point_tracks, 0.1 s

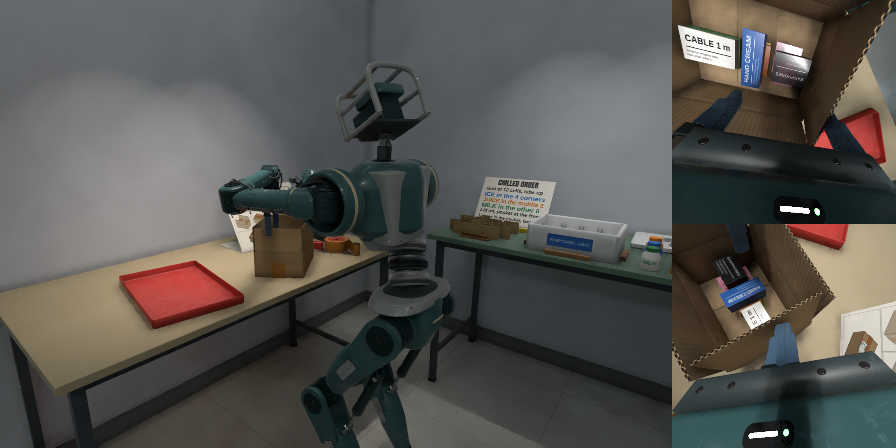R -208 -32 1711, -44 84 -31, -87 -33 36, 0. L -240 18 1512, 0 97 23, -8 23 -97, 110. Base. Camera 552, 0 -97 -24
0: (299.6, 192.5, 1.748)
1: (288.5, 216.2, 1.707)
2: (284.6, 214.7, 1.714)
10: (270.2, 196.4, 1.484)
11: (267.3, 232.1, 1.450)
12: (275.4, 223.7, 1.575)
base: (0.000, 0.000, 0.000)

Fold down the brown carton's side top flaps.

0: (298.7, 196.4, 1.728)
1: (287.4, 220.4, 1.686)
2: (283.5, 218.9, 1.694)
10: (271.7, 196.4, 1.505)
11: (268.8, 231.6, 1.470)
12: (276.7, 223.3, 1.596)
